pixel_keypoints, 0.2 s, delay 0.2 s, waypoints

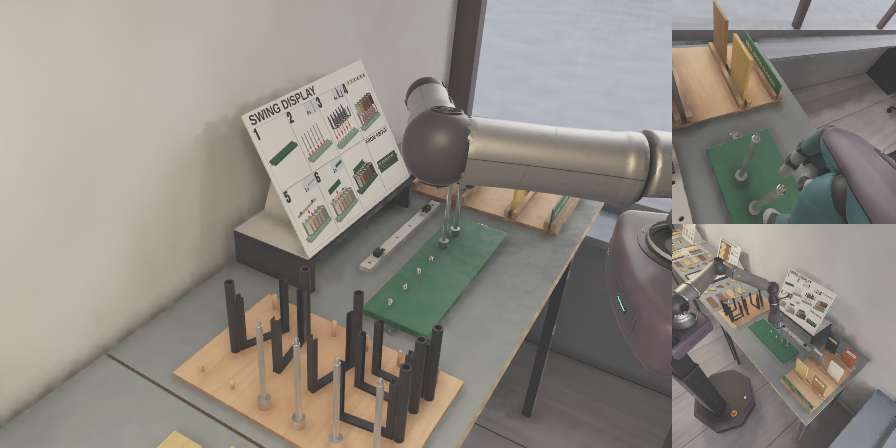R 241 -83 1288, -16 69 70, 99 8 15, 21, tips 14 22 124, 15 72 125, 7 44 74, -10 40 66, -21 38 59. Base. Camera 773, 1 -85 -53

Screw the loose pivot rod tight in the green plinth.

R638385502606451496622441512t500500500i500500500m500500500r500500500l501500499 B500500500
